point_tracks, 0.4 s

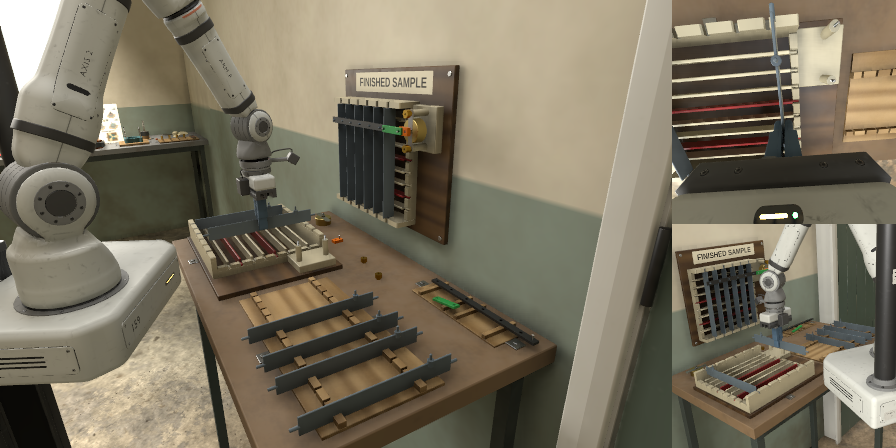R -172 -1 966, 4 94 34, 47 29 -84, 2. Base. Camera 423, -3 -94 -34
0: (255.8, 172.1, 0.925)
1: (259.8, 221.2, 0.976)
2: (262.8, 223.9, 0.957)
base: (0.000, 0.000, 0.000)

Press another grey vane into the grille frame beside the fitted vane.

0: (244.2, 164.7, 1.010)
1: (248.3, 210.3, 1.060)
2: (250.7, 212.4, 1.044)
